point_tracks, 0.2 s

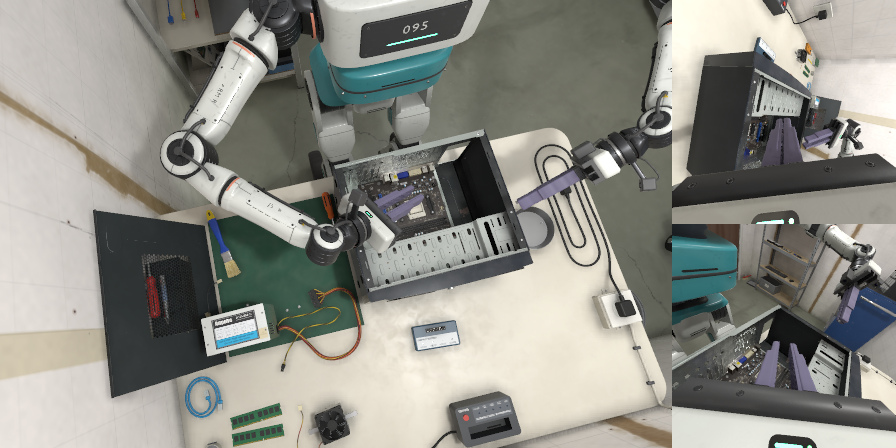R 168 -61 857, 73 -38 57, 64 68 -36, 18. L 405 -47 836, -74 51 44, -36 25 -90, 1. Base. Camera 1802, -1 -22 -97
0: (374.8, 215.4, 0.789)
1: (405.4, 189.4, 0.864)
2: (417.8, 200.8, 0.850)
10: (581.2, 169.3, 0.783)
11: (524.4, 202.0, 0.827)
12: (523.7, 200.0, 0.846)
base: (0.000, 0.000, 0.000)

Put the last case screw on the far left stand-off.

0: (373.6, 215.8, 0.782)
1: (411.1, 189.8, 0.844)
2: (422.0, 203.0, 0.831)
10: (575.3, 170.3, 0.791)
11: (518.6, 199.9, 0.819)
12: (517.0, 199.1, 0.838)
